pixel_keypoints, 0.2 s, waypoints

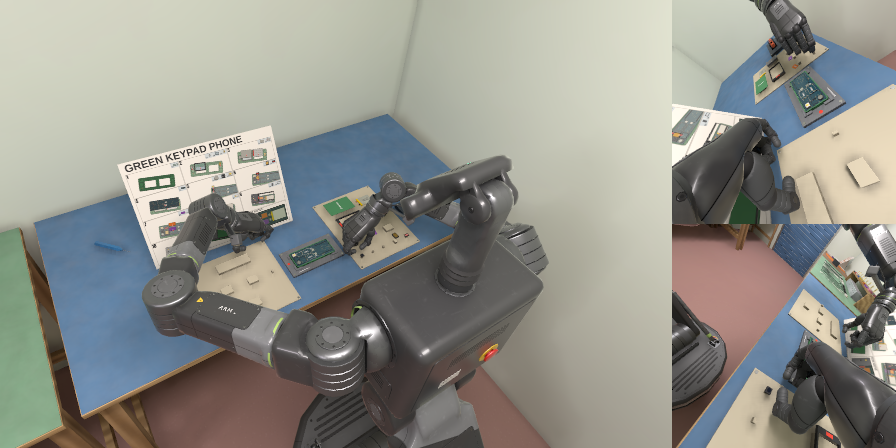R 62 79 1274, -7 68 73, -83 36 -42, 4, tips 17 33 106, 18 61 108, 6 44 74, -10 40 66, -22 39 60. L -237 63 1243, -9 67 74, -79 41 -46, 29, tips 16 -16 107, 16 -78 108, 6 -44 74, -10 -40 66, -22 -39 60. Base. Camera 1015, 9 -67 -74

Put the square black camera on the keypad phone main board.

R529500505527538505520544505t500500500i500500500m500500500r500500500l500500500 L415489500408538498425525502t500499500i500500500m500500500r500500500l500500500 B500500500
